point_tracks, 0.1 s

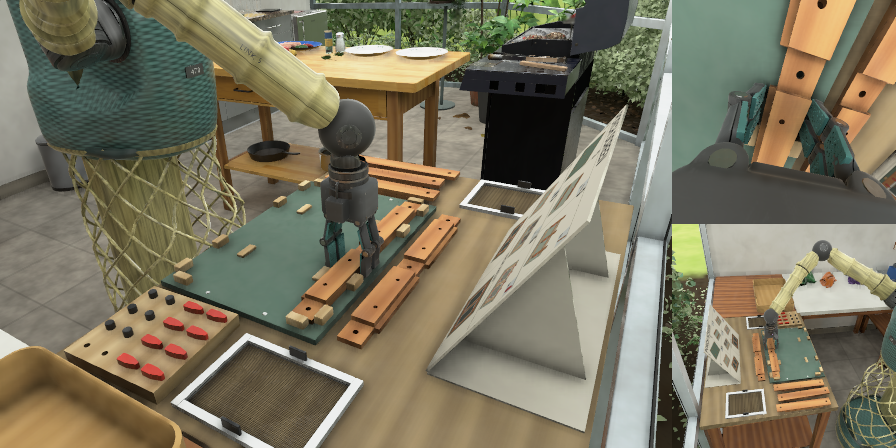R 28 58 859, 5 88 48, 85 21 -48, 56. Base. Camera 493, -5 -88 -48
0: (348.5, 193.9, 0.801)
1: (332.6, 251.4, 0.877)
2: (370.5, 262.0, 0.841)
base: (0.000, 0.000, 0.000)

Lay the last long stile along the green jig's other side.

0: (348.6, 188.3, 0.797)
1: (330.9, 246.1, 0.874)
2: (372.5, 257.4, 0.835)
